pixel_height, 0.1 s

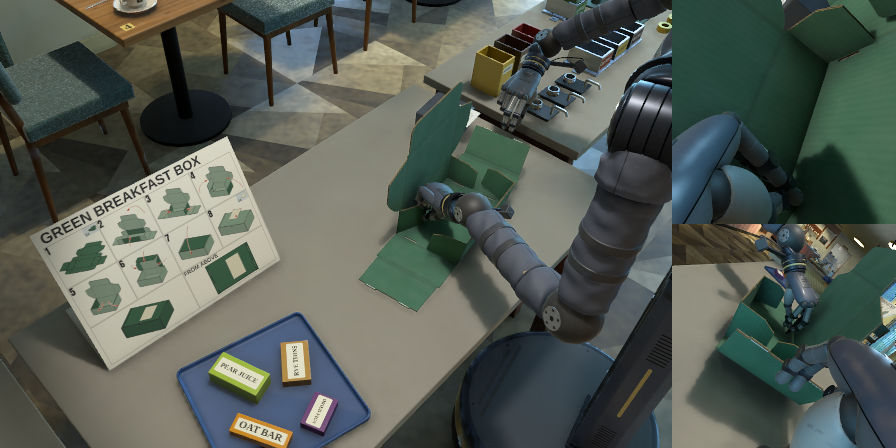R 455 977 1292, -21 93 -29, -55 -36 -76, 58, tips 15 10 124, 23 83 126, 6 84 125, -10 40 66, -22 39 59. L 215 1041 1024, -30 93 20, 13 25 -96, 0, tips 8 -43 121, 20 -36 120, 3 -54 126, -10 -44 56, -22 -42 51. Base. Camera 1071, 0 72 69, 100 0 0

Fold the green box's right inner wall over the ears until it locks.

R508133069498500501496t500501500i500498500m500498500r500500500l500500500 L427219019499500497501t509476489i499504498m503516491r500501500l501501501 B500500500
